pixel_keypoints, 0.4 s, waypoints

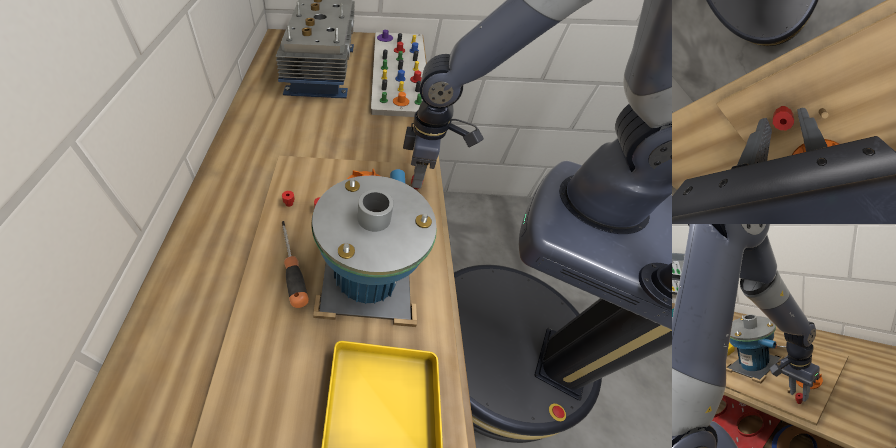R 184 -108 782, 0 62 79, -25 76 -60, 37. Base. Camera 596, 0 -62 -78

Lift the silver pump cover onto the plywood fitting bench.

R608253285589328332594370294 B500500500
